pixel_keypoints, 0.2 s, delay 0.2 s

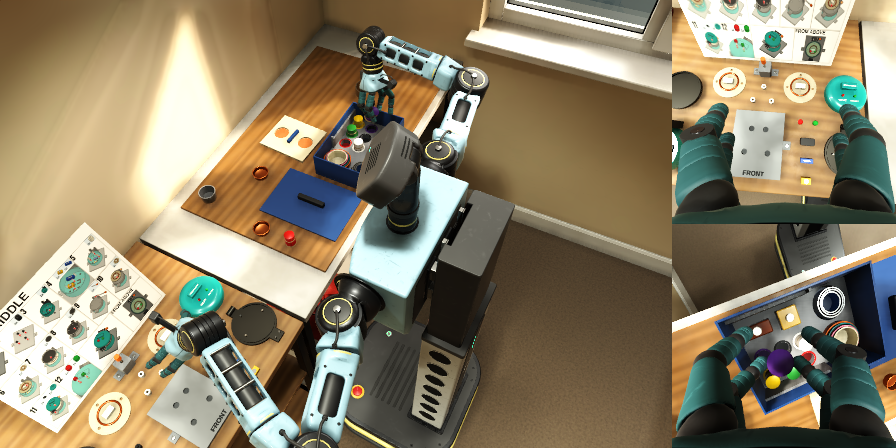R 123 -339 1642, 12 78 61, -76 46 -45, 51, tips 19 -41 135, 19 26 134, -19 17 133, -19 -26 132. L -358 263 1198, -50 26 83, 42 -76 49, 112, tips 19 66 131, 19 -66 131, -19 -66 131, -19 66 131. Base. Camera 1316, -7 -57 -82

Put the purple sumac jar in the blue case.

R537278497547317509535339503t500500500i500500500m500495499r500504499 L354668500355637500322715500 B500500500
